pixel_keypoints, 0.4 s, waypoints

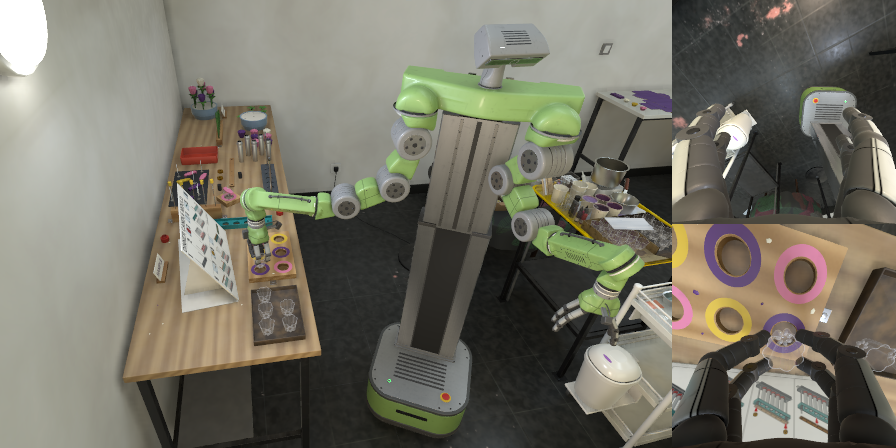R -282 122 1592, -3 81 58, 46 53 -71, 27, tips 18 -22 146, 18 21 146, -18 22 146, -18 -22 147. L 703 300 1222, -3 81 59, -95 -21 23, 126, tips 18 74 147, 18 -74 147, -18 -74 147, -18 74 147. Base. Camera 1122, 4 -81 -58

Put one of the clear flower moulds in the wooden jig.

R422518510422551507425560512t500501500i500498500m500497500r500504499 L761612500717646500773666500 B500500500
